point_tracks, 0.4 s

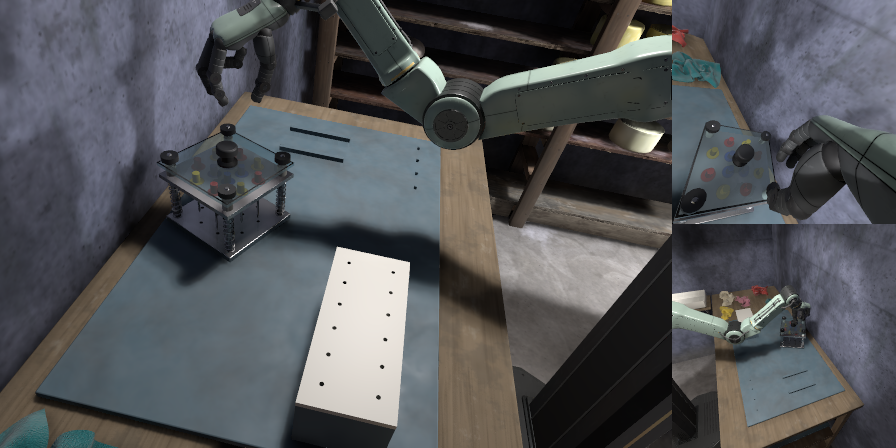R -172 -232 793, -17 75 64, -92 11 -38, 42, tips 19 25 149, 31 86 150, 8 87 150, -13 48 80. Base. Camera 1493, 12 -75 -66
0: (240.8, 22.1, 0.717)
1: (255.5, 92.2, 0.805)
2: (220.3, 92.2, 0.782)
3: (0.019, 0.025, 0.149)
4: (0.031, 0.086, 0.150)
5: (0.008, 0.087, 0.150)
6: (-0.013, 0.048, 0.080)
base: (0.000, 0.000, 0.000)

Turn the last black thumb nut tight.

0: (231.0, 28.8, 0.740)
1: (244.1, 94.6, 0.833)
2: (214.2, 99.8, 0.795)
